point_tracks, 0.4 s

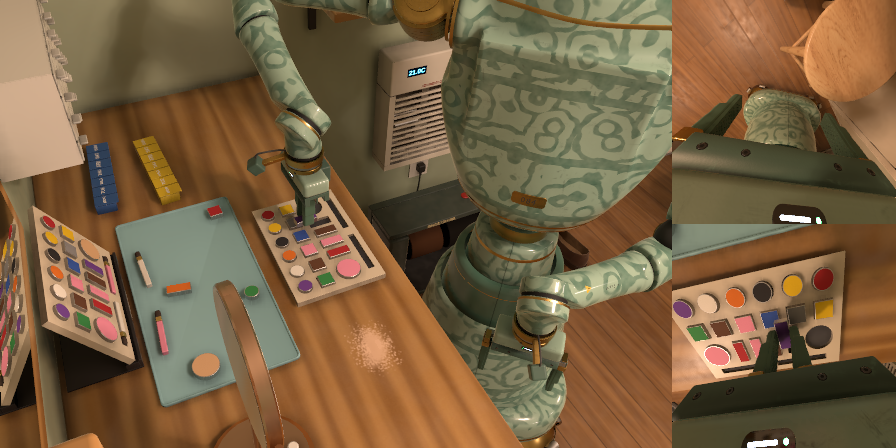R -58 -18 1159, -2 71 70, -44 -64 64, 17. L 324 267 1109, -1 71 70, -93 -26 25, 110. Base. Camera 1651, 1 -71 -70
0: (303.0, 163.7, 1.075)
1: (308.3, 219.7, 1.148)
2: (300.3, 207.3, 1.171)
10: (530.1, 331.8, 1.025)
11: (479.0, 359.8, 1.126)
12: (551.7, 382.8, 1.093)
base: (0.000, 0.000, 0.000)

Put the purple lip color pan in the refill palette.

0: (317.6, 162.4, 1.097)
1: (322.0, 216.9, 1.171)
2: (314.7, 205.2, 1.194)
10: (530.1, 331.9, 1.025)
11: (479.0, 359.8, 1.126)
12: (551.7, 382.8, 1.093)
